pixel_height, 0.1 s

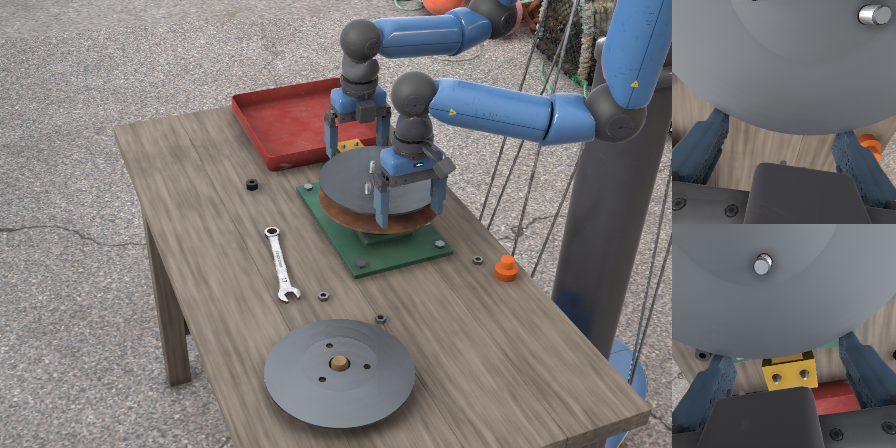R 45 867 1460, -1 100 3, -93 0 -37, 94. L 132 868 1242, 2 100 -3, 93 -1 37, 94. Base. Camera 994, 0 58 81, 100 -1 0

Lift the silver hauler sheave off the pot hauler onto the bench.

R358142140497500499500 L406201140503500502500 B500500500
